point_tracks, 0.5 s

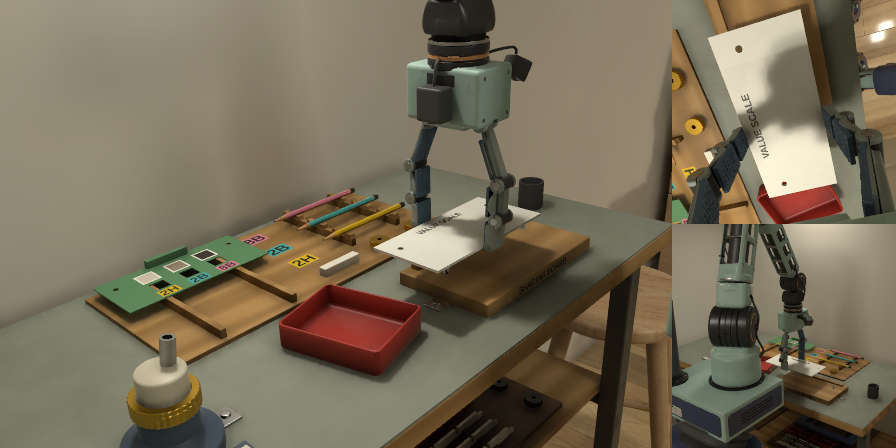R 138 -1 790, 6 92 39, 70 24 -67, 89. Base. Camera 396, -6 -92 -39
0: (456.5, 119.5, 0.743)
1: (418.1, 211.2, 0.826)
2: (496.1, 234.1, 0.753)
base: (0.000, 0.000, 0.000)

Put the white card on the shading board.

0: (520.4, 133.8, 0.760)
1: (478.9, 222.9, 0.841)
2: (557.4, 244.9, 0.771)
